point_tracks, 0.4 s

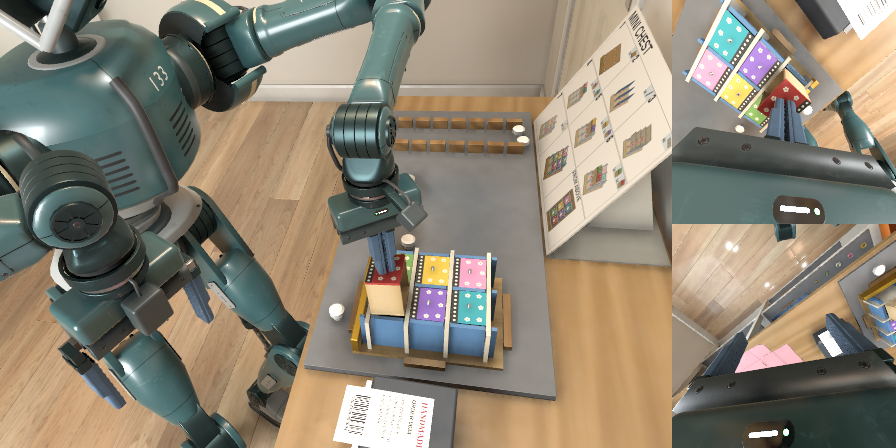R -183 132 551, 11 73 68, 60 -60 54, 110. L 67 53 735, 18 77 62, -94 31 -12, 3. Base. Camera 706, -11 -73 -68
0: (113.3, 273.7, 0.470)
1: (107.6, 398.2, 0.516)
2: (204.9, 307.3, 0.586)
10: (372.2, 191.9, 0.661)
11: (375.9, 264.2, 0.733)
12: (391.4, 258.8, 0.736)
base: (0.000, 0.000, 0.000)

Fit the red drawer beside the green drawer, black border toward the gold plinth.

0: (113.4, 273.6, 0.470)
1: (107.7, 398.1, 0.516)
2: (205.0, 307.2, 0.586)
10: (376.9, 198.2, 0.659)
11: (378.9, 268.0, 0.735)
12: (392.4, 263.5, 0.737)
